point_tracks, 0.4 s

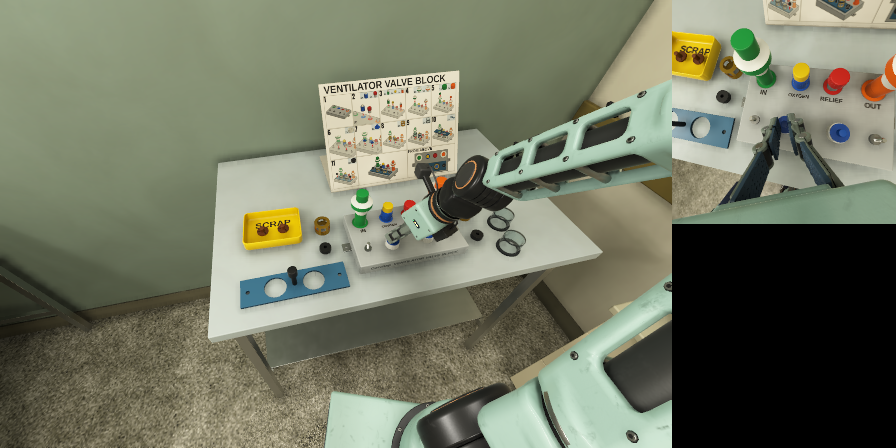R 142 24 685, -27 30 91, 81 -44 39, 15. Base. Camera 610, 0 -66 -75
0: (423.7, 217.0, 0.576)
1: (390.1, 236.5, 0.679)
2: (400.8, 229.8, 0.692)
base: (0.000, 0.000, 0.000)

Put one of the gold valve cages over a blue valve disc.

0: (424.1, 215.6, 0.573)
1: (388.9, 236.3, 0.674)
2: (402.5, 227.8, 0.691)
